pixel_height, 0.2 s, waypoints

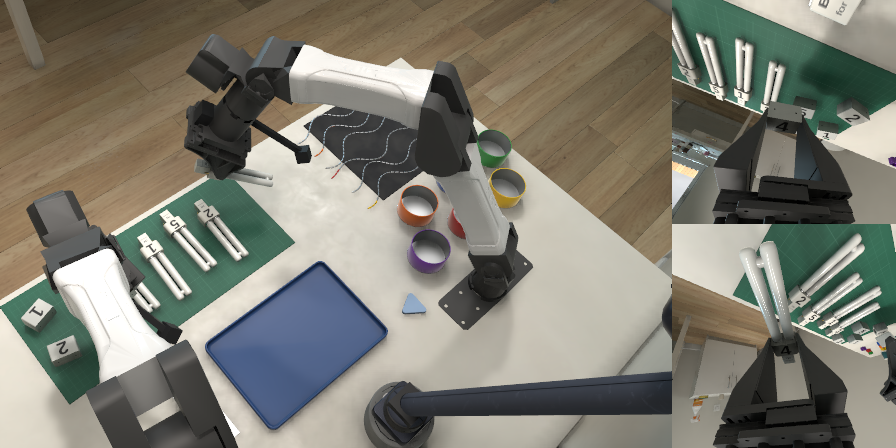R -84 855 640, -49 87 -6, 8 -3 -100, 31. L -211 878 405, -13 90 41, -67 22 -70, 39. Camera 965, 11 84 53, 99 -12 0

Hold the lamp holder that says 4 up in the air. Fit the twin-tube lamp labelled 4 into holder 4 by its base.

R209159121502484518490 L129279097514495493490
